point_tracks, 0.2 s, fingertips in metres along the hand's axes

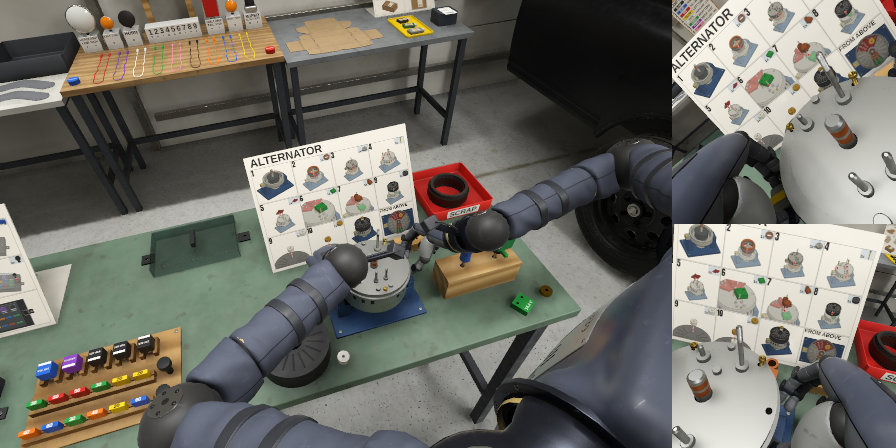R 161 82 867, -39 73 56, -17 -66 73, 34, tips 13 21 124, 23 71 126, 7 70 125, -10 41 65, -21 40 58. L 1 127 837, 2 69 72, 33 68 -66, 21, tips 12 -29 124, 20 -65 125, 4 -65 125, -10 -43 56, -22 -42 51. Base. Camera 804, -4 -70 -71
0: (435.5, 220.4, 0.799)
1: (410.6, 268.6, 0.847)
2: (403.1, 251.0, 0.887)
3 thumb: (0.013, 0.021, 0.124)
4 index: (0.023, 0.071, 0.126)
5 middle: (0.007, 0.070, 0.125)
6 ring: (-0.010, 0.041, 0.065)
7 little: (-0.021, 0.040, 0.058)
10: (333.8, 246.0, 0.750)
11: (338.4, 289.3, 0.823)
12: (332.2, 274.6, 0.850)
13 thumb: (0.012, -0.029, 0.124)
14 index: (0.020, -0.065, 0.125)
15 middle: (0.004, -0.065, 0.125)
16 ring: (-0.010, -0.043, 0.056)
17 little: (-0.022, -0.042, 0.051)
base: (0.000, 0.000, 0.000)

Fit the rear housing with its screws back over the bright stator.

0: (435.2, 222.1, 0.795)
1: (409.3, 270.0, 0.843)
2: (402.2, 252.3, 0.882)
3 thumb: (0.015, 0.022, 0.124)
4 index: (0.024, 0.071, 0.125)
5 middle: (0.007, 0.072, 0.125)
6 ring: (-0.010, 0.041, 0.064)
10: (334.8, 245.6, 0.750)
11: (338.4, 286.1, 0.828)
12: (334.7, 276.5, 0.846)
13 thumb: (0.022, -0.079, 0.095)
14 index: (0.020, -0.037, 0.113)
15 middle: (0.005, -0.038, 0.111)
16 ring: (-0.011, -0.043, 0.056)
17 little: (-0.021, -0.041, 0.052)
